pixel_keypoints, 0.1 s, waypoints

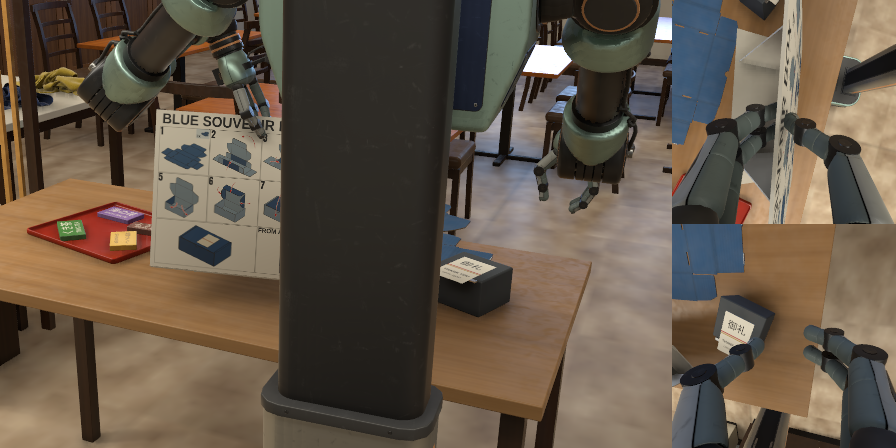R 421 -48 1652, -20 86 47, 93 31 -18, 40, tips 0 -29 145, 12 28 146, -12 28 146. L -140 -176 1628, 37 91 19, -17 27 -95, 0, tips 0 7 145, 12 -8 146, -12 -7 146. Base. Camera 715, 3 -94 -33

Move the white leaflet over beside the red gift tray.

R741375501707454500735467501t500500500i500500500m500500500 L398267501422359501424356501t500486492i500511495m500512494 B510537487
